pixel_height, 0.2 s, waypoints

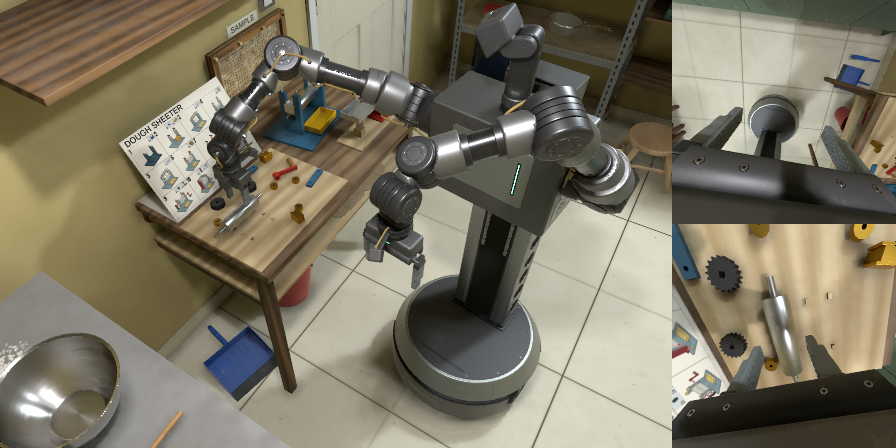R -358 1121 1167, 0 100 0, 83 0 -56, 59. L 76 885 690, 0 100 0, -75 0 66, 110. Base. Camera 1213, -4 73 68, 100 5 0

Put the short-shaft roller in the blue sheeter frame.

R240210036500500500500 L391267329 B500500500
